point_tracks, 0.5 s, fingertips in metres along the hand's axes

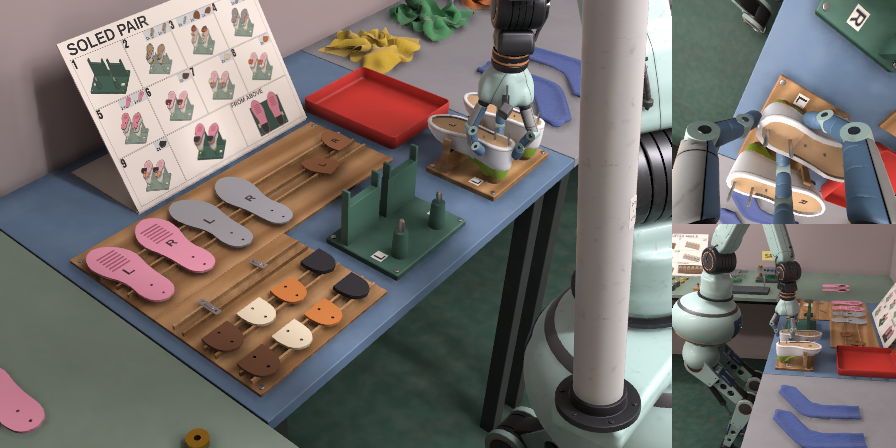R 279 -137 1454, -1 80 61, -76 -40 51, 49, tips 0 -36 146, 28 16 147, -25 13 146. Base. Camera 849, 1 -79 -61
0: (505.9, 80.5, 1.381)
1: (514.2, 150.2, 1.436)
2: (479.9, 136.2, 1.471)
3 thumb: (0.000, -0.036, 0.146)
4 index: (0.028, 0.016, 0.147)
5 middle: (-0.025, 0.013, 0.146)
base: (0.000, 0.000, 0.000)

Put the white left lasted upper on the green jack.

0: (502.8, 43.6, 1.320)
1: (507.7, 116.2, 1.379)
2: (479.6, 105.4, 1.406)
3 thumb: (0.000, -0.015, 0.139)
4 index: (-0.001, -0.001, 0.132)
5 middle: (0.002, -0.001, 0.132)
